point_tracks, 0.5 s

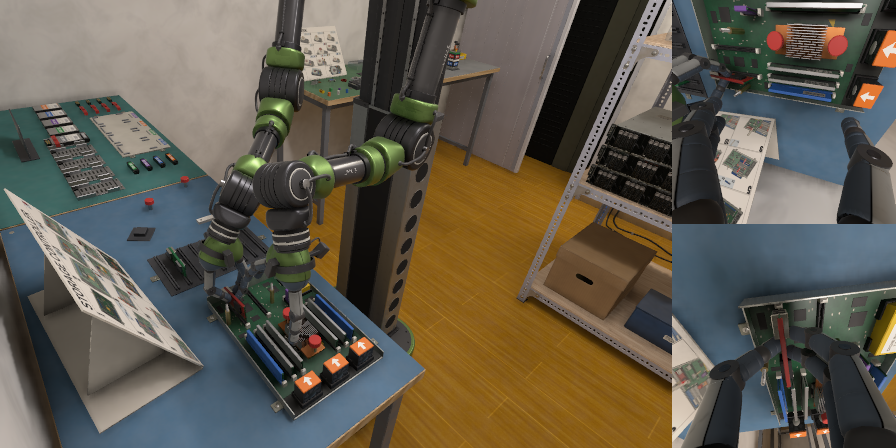R -230 154 901, 5 85 52, 78 -36 51, 2, tips 0 -10 145, 12 12 147, -12 7 146. L -115 145 744, -33 71 62, 57 68 -46, 126, tips 0 75 145, 12 -74 147, -12 -74 146. Base. Camera 702, 7 -82 -57
0: (219.4, 248.5, 0.839)
1: (225.7, 295.6, 0.896)
2: (234.9, 291.0, 0.907)
3: (0.000, -0.010, 0.145)
4: (0.012, 0.012, 0.147)
5: (-0.012, 0.007, 0.146)
10: (289.3, 260.0, 0.670)
11: (292.8, 335.5, 0.710)
12: (252.7, 273.4, 0.778)
13: (0.000, 0.075, 0.145)
14: (0.012, -0.074, 0.147)
15: (-0.012, -0.074, 0.146)
base: (0.000, 0.000, 0.000)

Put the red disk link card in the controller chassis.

0: (219.5, 250.3, 0.842)
1: (226.4, 296.9, 0.899)
2: (234.6, 292.8, 0.910)
3: (0.000, 0.006, 0.137)
4: (0.012, -0.003, 0.141)
5: (-0.012, -0.005, 0.140)
10: (289.3, 260.0, 0.670)
11: (292.8, 335.5, 0.711)
12: (252.7, 273.4, 0.778)
13: (0.000, 0.074, 0.146)
14: (0.012, -0.074, 0.146)
